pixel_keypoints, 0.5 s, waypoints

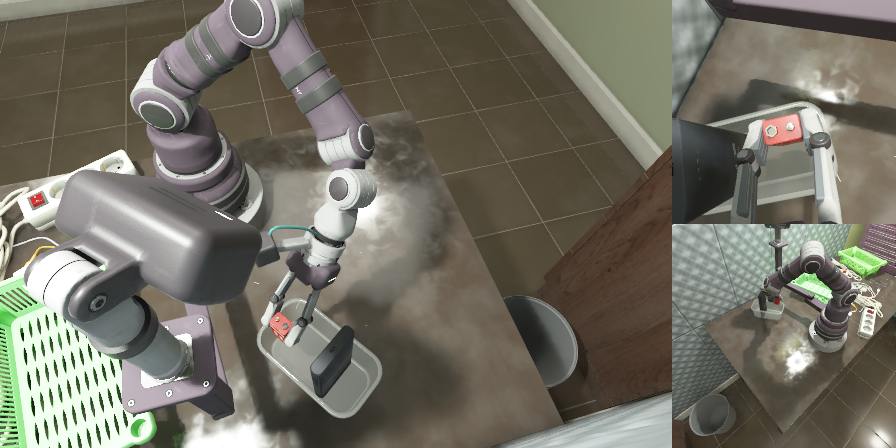R -63 119 515, -42 82 39, -77 -55 34, 25. Camera 1363, 0 -53 -85

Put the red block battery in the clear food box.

R497558569465675573454660556
